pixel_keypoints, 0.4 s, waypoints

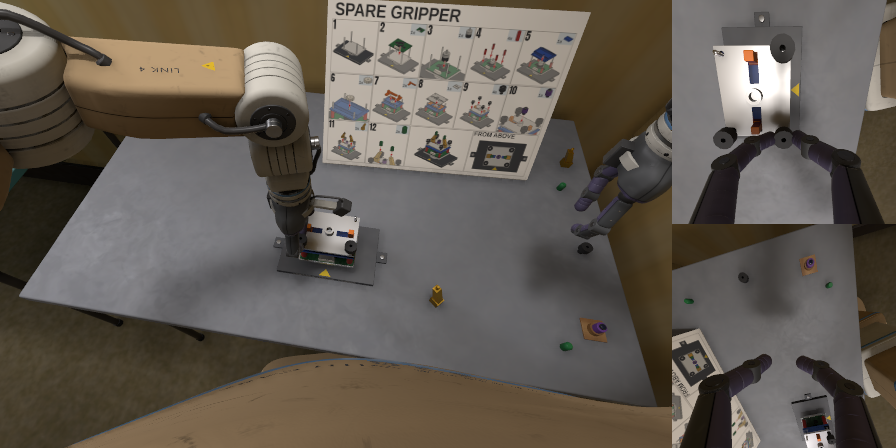R 367 -13 476, 0 50 87, -44 78 -45, 27, tips 0 -22 145, 0 22 146. L -64 26 579, 0 50 87, -13 86 -49, 15, tips 0 16 146, 0 -16 146. Base. Head -5 60. Camera 624, 0 -50 -87

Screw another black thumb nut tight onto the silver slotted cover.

R812406500745470498741502502t500500500i500500500 L456464497459524506468513489t500472485i500539476 B500500500
